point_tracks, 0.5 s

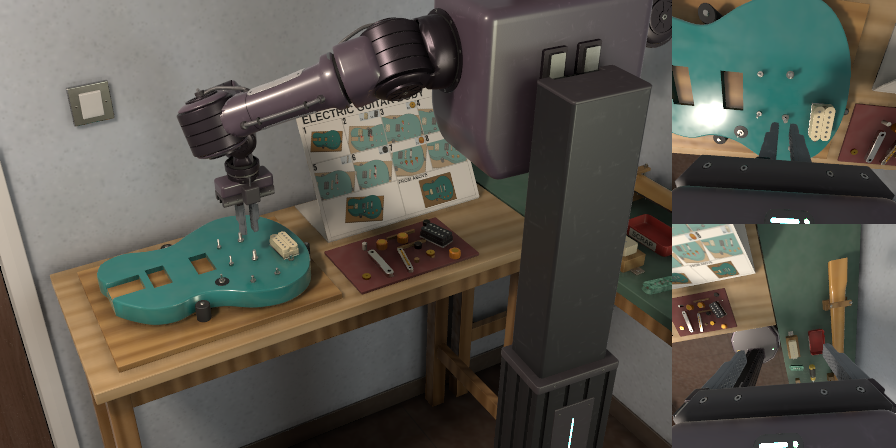R 509 -350 1748, 4 85 52, 93 -22 30, 110. L -182 5 1723, 4 85 53, 88 -27 38, 15. Base. Camera 1045, -3 -85 -52
0: (583.1, 0.5, 1.685)
1: (550.0, 62.0, 1.728)
2: (601.7, 52.0, 1.767)
10: (242.3, 174.9, 1.660)
11: (255.4, 223.3, 1.730)
12: (240.0, 227.8, 1.717)
base: (0.000, 0.000, 0.000)

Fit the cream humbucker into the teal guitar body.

0: (583.3, 0.6, 1.686)
1: (550.3, 62.1, 1.729)
2: (601.9, 52.0, 1.768)
10: (276.7, 175.9, 1.691)
11: (295.4, 221.0, 1.769)
12: (266.0, 230.6, 1.740)
